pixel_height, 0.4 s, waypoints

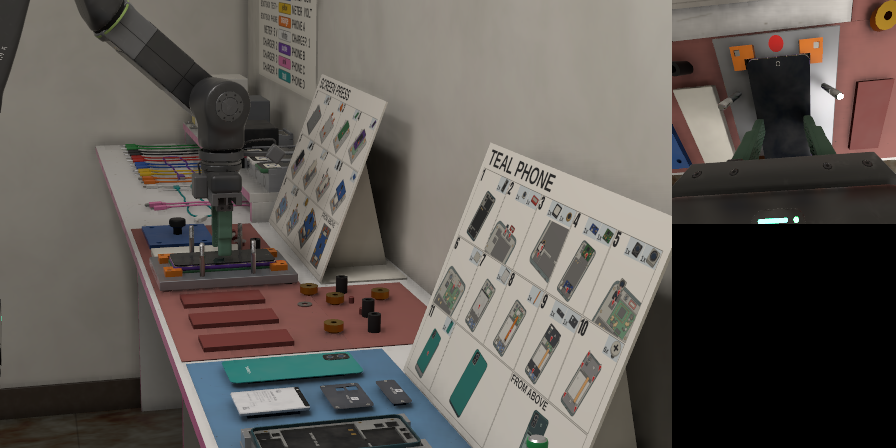R -175 445 1728, 0 100 0, 25 0 -97, 50. Base. Camera 498, 0 23 97, 100 -1 0

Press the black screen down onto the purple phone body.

R221247046500500500500
